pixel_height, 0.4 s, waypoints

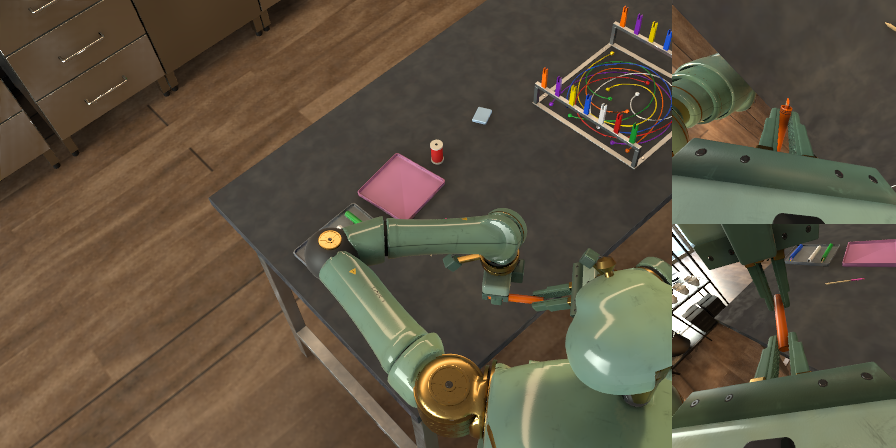R 191 1295 695, -84 50 19, 22 0 98, 14. L 112 1290 712, 0 100 0, 22 0 97, 14. Camera 1399, -13 81 57, 99 16 0

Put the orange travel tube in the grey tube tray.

R538299104500500500546 L497294109500500500486
